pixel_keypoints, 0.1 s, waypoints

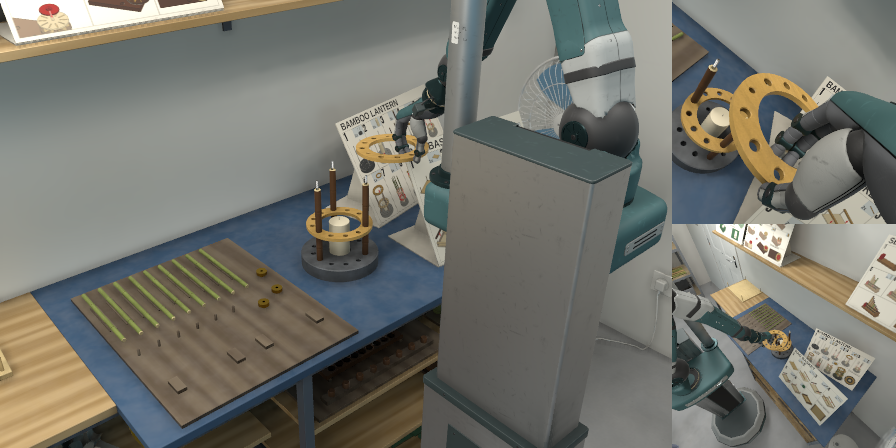R 159 -149 1477, 2 88 48, -53 -40 75, 23, tips 14 28 124, 24 65 126, 6 66 125. Base. Camera 1764, -2 -88 -48

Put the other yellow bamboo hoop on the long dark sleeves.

R549318519552400523544394514t502518495i498491498m500490497 B501500500
